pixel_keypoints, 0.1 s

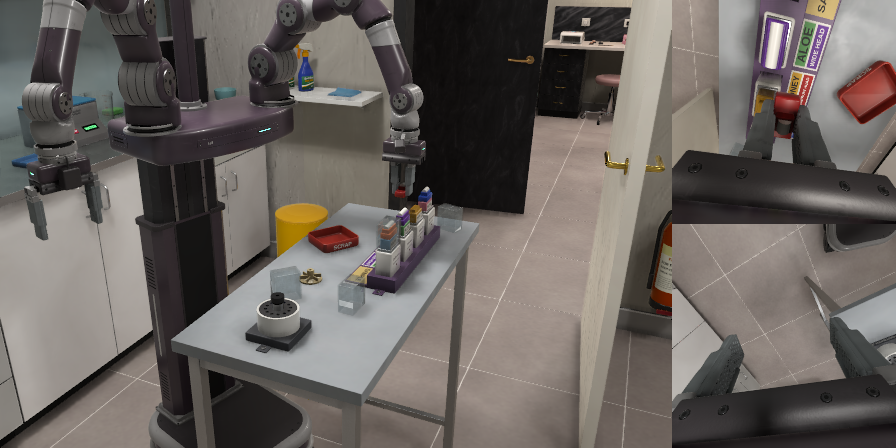R -490 -1 1163, 1 93 38, 67 -28 68, 94. L 165 -87 1567, 0 93 37, -92 -15 37, 23. Base. Camera 696, -1 -93 -38

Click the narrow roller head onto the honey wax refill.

R224405500 L578383514570452512581454515
